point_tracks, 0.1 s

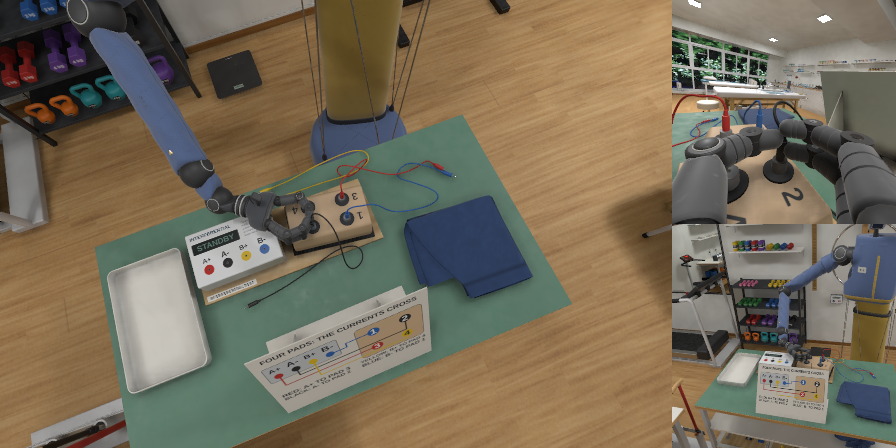R -66 -6 947, 97 23 -10, -25 91 -34, 0, tips 0 -13 160, 15 4 158, -15 11 160. Base. Camera 1047, -3 -30 -95
0: (267.8, 211.0, 0.959)
1: (311.4, 217.6, 0.951)
2: (309.3, 224.3, 0.944)
3: (0.000, -0.013, 0.160)
4: (0.015, 0.004, 0.158)
5: (-0.015, 0.011, 0.160)
base: (0.000, 0.000, 0.000)

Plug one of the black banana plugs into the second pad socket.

0: (267.8, 211.5, 0.959)
1: (311.3, 218.2, 0.951)
2: (309.3, 224.9, 0.944)
3: (0.000, 0.005, 0.147)
4: (0.015, -0.005, 0.152)
5: (-0.015, -0.005, 0.152)
